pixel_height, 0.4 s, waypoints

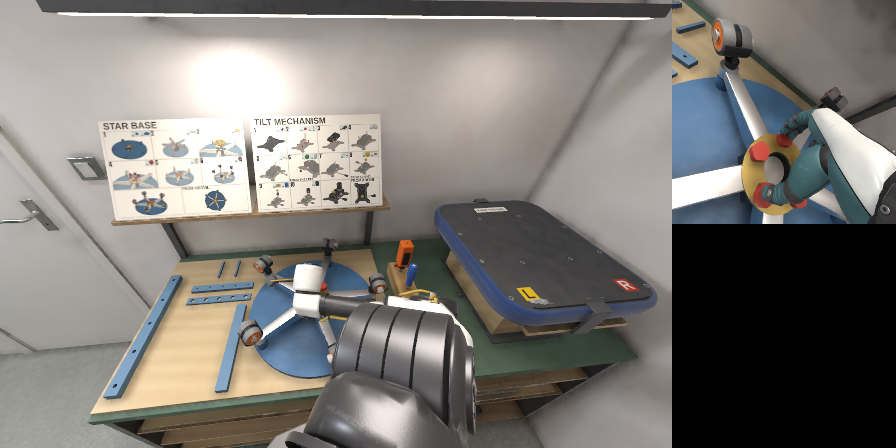R -100 687 513, 0 100 1, -10 -1 99, 76, tips 15 1 124, 24 92 126, 7 92 125, -10 40 66, -21 39 59. Base. Head -65 38. Camera 813, 0 61 79, 100 0 0

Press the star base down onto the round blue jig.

R303281169499500501498t500501500i500500500m500499500l500500500 B500500500 E501500
